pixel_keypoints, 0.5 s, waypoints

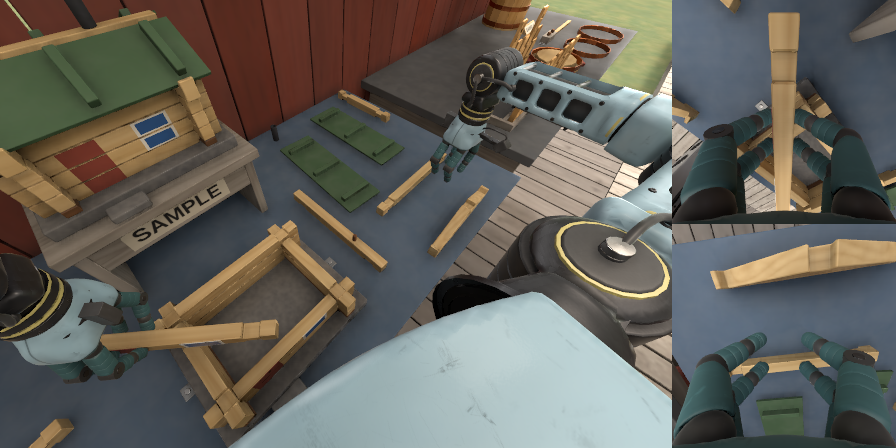R 274 -136 641, -1 59 81, -77 51 -38, 35, tips 19 -26 131, 19 26 131, -19 25 131, -19 -25 131. L -284 159 360, 0 58 81, -9 -81 58, 15, tips 19 15 129, 19 -16 130, -19 -16 130, -19 15 130. Base. Camera 1337, 0 -58 -81

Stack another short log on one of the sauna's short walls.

R679335621665394591644397619t500500500i500500500m500500500r500499500 L228634531303661511298684535t500474485i500540473m500540473r500462474 B500500500
